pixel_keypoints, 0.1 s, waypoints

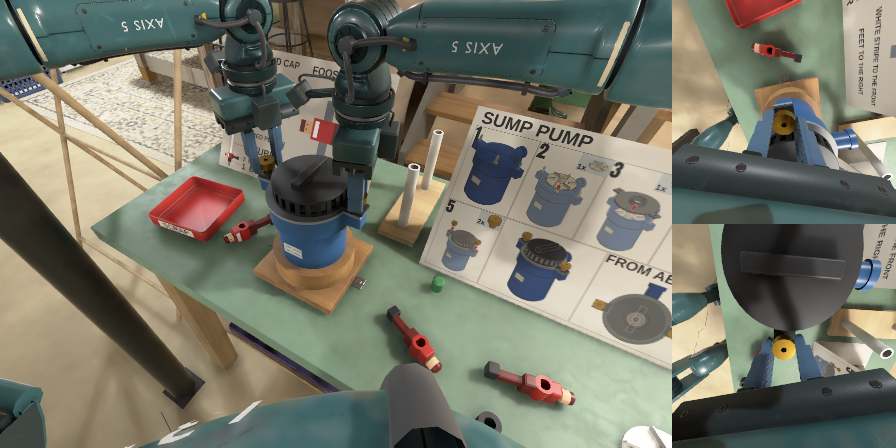R 32 -41 473, 1 70 72, 23 -70 68, 27. L -112 -102 531, 0 71 71, 83 -40 40, 27. Base. Head 11 46. Camera 523, 0 -70 -72

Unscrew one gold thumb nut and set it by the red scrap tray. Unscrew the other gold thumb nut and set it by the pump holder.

R526318467512458469531426475 L415274472446387472410395485 B501499500 E497499
